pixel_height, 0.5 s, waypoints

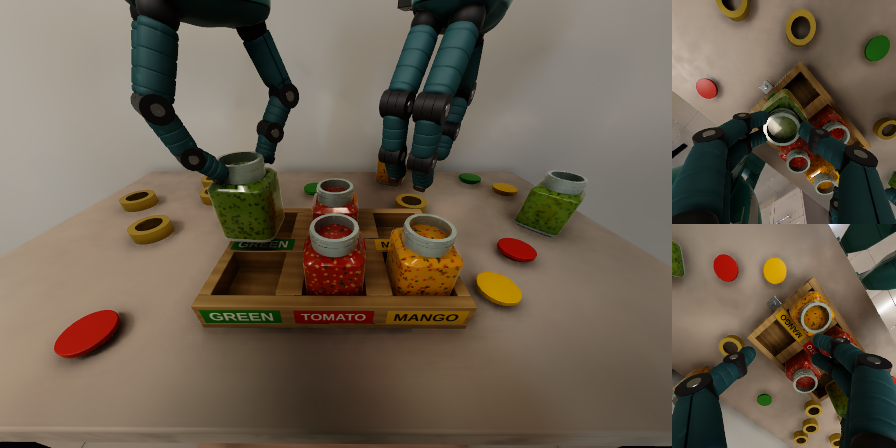R 84 65 204, -1 100 -1, -62 -1 -78, 62, tips 0 -40 145, 12 39 147, -12 39 146. L -85 62 198, -1 100 0, 73 0 68, 31, tips 0 24 144, 12 -24 146, -12 -25 146. Base. Head 0 35. Camera 193, 0 57 82, 100 0 0

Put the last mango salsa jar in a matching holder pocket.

R409125127503522499501t500500500i500500500m500500500 L230178125499494500486t500470486i500526491m500526491 B500500500
